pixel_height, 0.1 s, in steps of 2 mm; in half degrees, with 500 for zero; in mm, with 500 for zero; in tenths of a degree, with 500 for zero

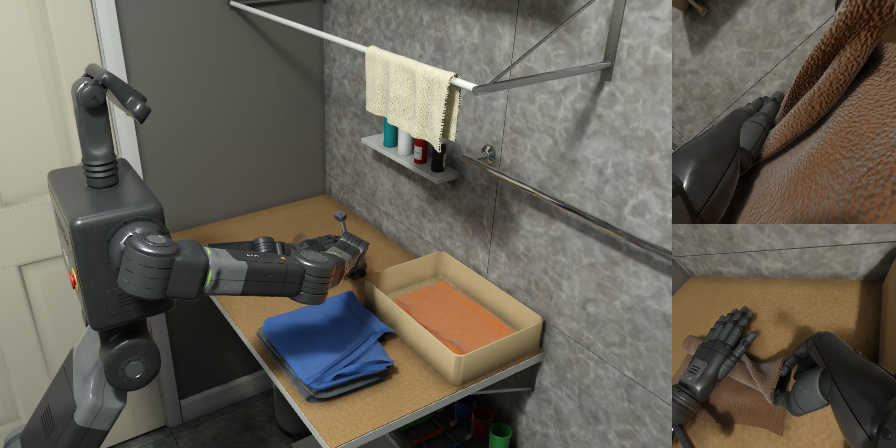R -8 954 1558, -59 67 45, 77 29 57, 9, tips 13 29 124, 15 63 125, 6 44 74, -10 41 66, -22 40 59. L -40 1041 1696, 46 84 27, -73 53 -42, 29, tips 56 -105 73, 26 -144 97, 4 -153 102, -18 -145 97, -40 -125 83. Base. Camera 1806, 0 46 89, 100 1 0

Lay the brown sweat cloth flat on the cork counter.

R336263436500500500491t503511497i502490497m500500497r500500497l501500498 L325267382500500500501t500500500i500500500m500500500r500500500l500500500 B500500500
